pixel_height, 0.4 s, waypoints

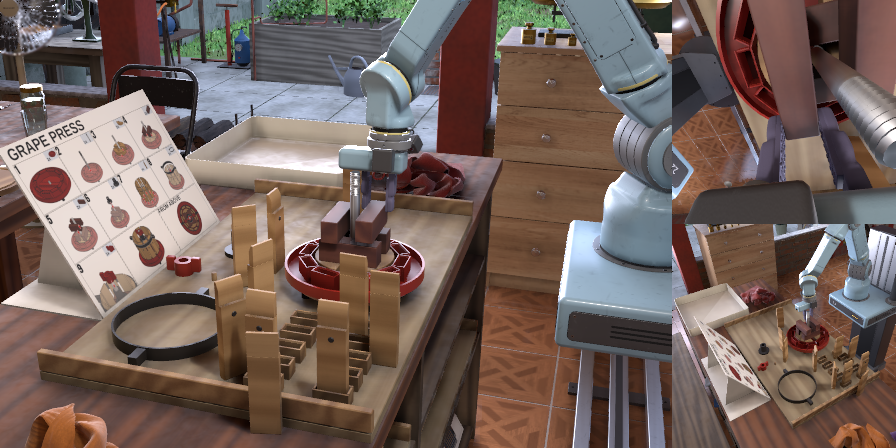R 80 470 1251, -4 99 -11, -95 0 30, 27. Base. Camera 621, 0 37 93, 100 0 0

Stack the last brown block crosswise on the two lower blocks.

R386205146500500500473
